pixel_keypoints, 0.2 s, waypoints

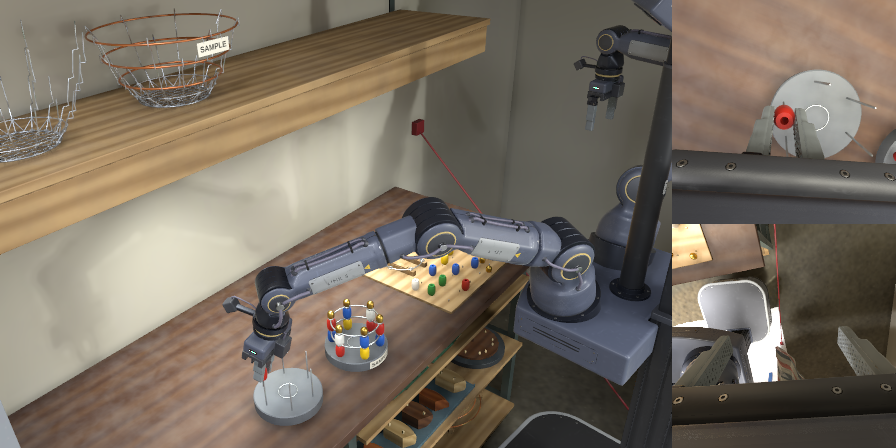R 748 -294 1731, 5 87 48, 73 -36 58, 110. L -151 302 1257, -17 81 56, 44 -45 78, 20. Base. Camera 993, -4 -87 -48

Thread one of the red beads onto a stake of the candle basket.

L435675513431728509424742516 B500500500
